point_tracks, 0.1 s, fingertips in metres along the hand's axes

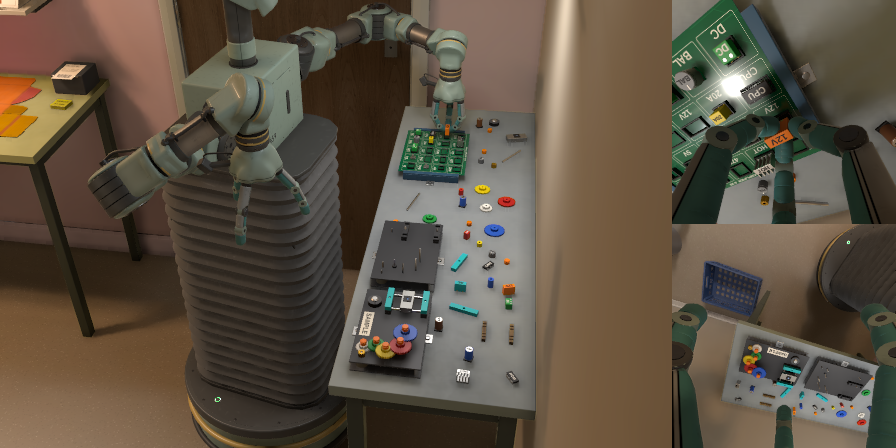R -140 -21 1473, 4 81 59, 38 -56 74, 142, tips 0 -82 147, 71 41 147, -71 41 147. L 320 -281 2255, 4 82 57, 21 -56 80, 11, tips 0 13 146, 12 -6 146, -11 -6 147. Base. Camera 1164, -4 -81 -59
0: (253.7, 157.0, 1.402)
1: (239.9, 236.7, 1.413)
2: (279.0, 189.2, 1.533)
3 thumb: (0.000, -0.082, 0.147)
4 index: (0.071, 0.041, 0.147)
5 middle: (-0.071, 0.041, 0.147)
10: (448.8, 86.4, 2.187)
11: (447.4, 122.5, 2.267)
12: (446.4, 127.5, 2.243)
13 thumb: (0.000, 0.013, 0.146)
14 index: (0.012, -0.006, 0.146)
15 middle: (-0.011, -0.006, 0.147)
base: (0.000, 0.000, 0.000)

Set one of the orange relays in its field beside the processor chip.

0: (253.8, 157.1, 1.402)
1: (239.9, 236.8, 1.413)
2: (278.9, 189.3, 1.533)
10: (448.6, 86.8, 2.187)
11: (447.1, 123.7, 2.264)
12: (446.5, 126.9, 2.248)
13 thumb: (0.000, 0.009, 0.144)
14 index: (0.004, -0.003, 0.143)
15 middle: (-0.004, -0.003, 0.143)
